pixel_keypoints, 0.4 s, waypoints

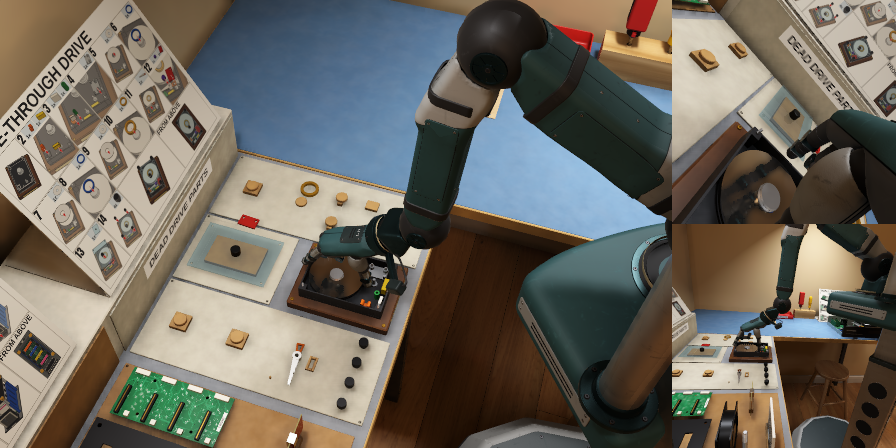R 1 80 1335, -9 51 85, -94 -33 10, 68, tips 15 -10 124, 15 103 125, 6 44 67. Base. Camera 1145, 0 -62 -79

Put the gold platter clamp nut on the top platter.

R507506488523571489477547489t500501500i500499500m500499506 B500500500
